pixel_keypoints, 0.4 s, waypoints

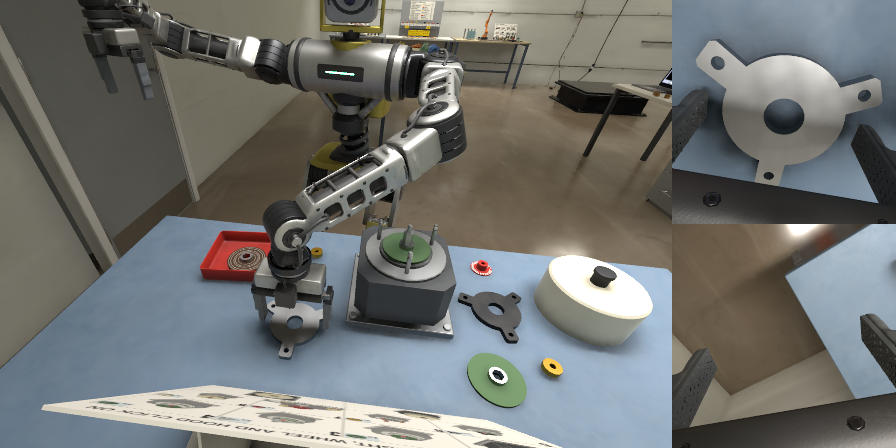R -470 -303 703, -2 82 58, 90 27 -35, 110. L -77 173 576, -3 82 58, 99 11 -11, 110. Base. Camera 498, 2 -82 -57

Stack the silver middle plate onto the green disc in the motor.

R273207500 L455574513492650511426635511 B500500500
